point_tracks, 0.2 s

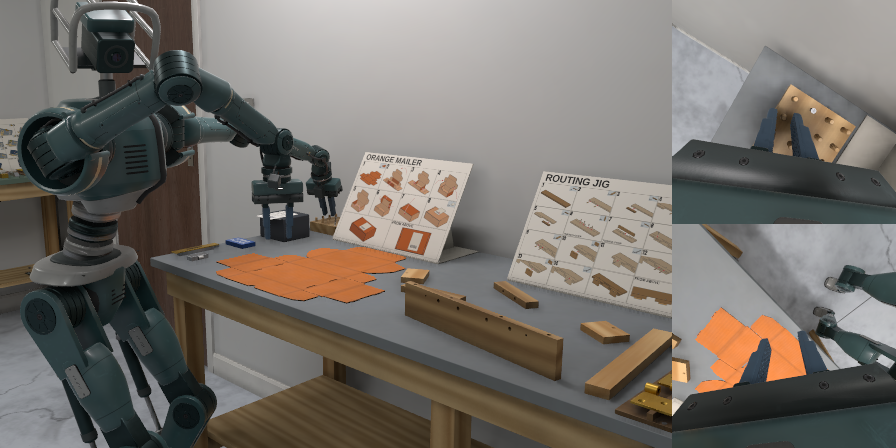R -132 21 1694, 0 98 21, -97 5 -23, 38. L -23 -42 2504, 17 85 50, 89 9 -45, 20. Base. Camera 542, -1 -98 -21
0: (276.1, 180.1, 1.669)
1: (289.7, 231.4, 1.701)
2: (264.6, 232.8, 1.688)
10: (321.7, 179.3, 2.444)
11: (333.3, 211.1, 2.494)
12: (322.8, 210.1, 2.513)
base: (0.000, 0.000, 0.000)

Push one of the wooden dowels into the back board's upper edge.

0: (276.1, 180.1, 1.669)
1: (289.7, 231.5, 1.701)
2: (264.6, 232.9, 1.688)
10: (321.7, 182.3, 2.446)
11: (333.4, 214.0, 2.497)
12: (322.8, 213.0, 2.515)
